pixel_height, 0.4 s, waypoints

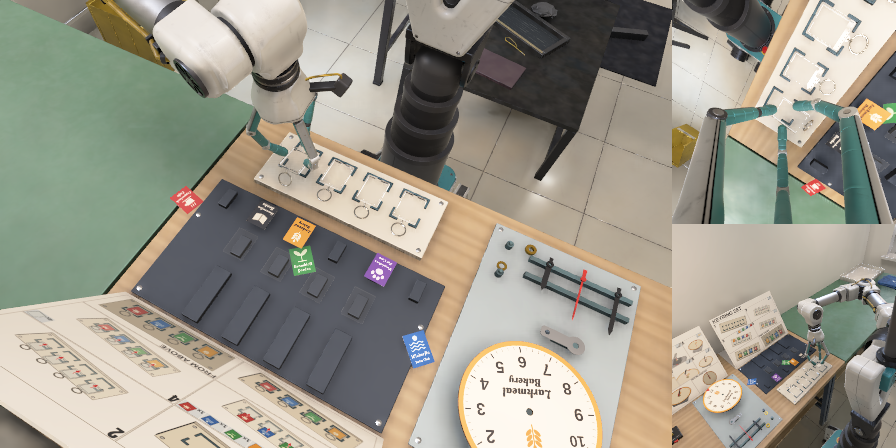R -39 602 484, 9 98 18, -45 20 -87, 32, tips 0 -19 198, 22 9 199, -22 9 199. Camera 644, 3 87 50, 100 -4 0

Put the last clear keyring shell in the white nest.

R304146033500500500485t500500500i491499498m509498498
